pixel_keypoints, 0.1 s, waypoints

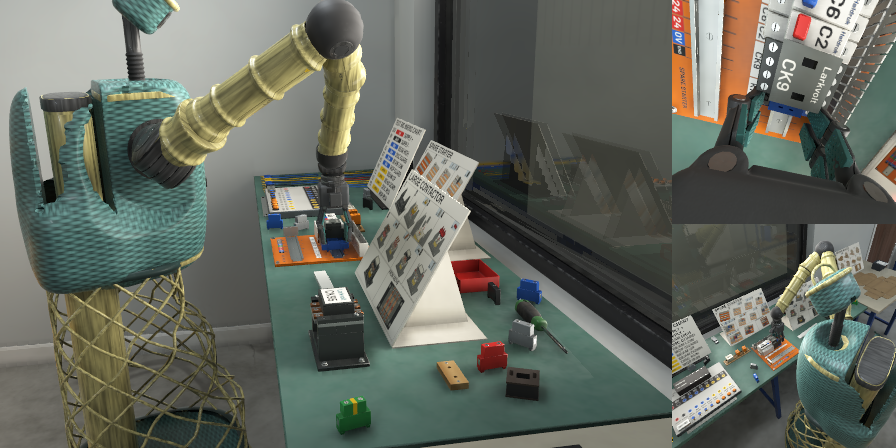R -3 30 1766, 4 96 28, 99 -7 12, 57. Base. Camera 565, -3 -96 -27

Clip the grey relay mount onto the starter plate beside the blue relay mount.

R496428493485492493510490493 B500500500
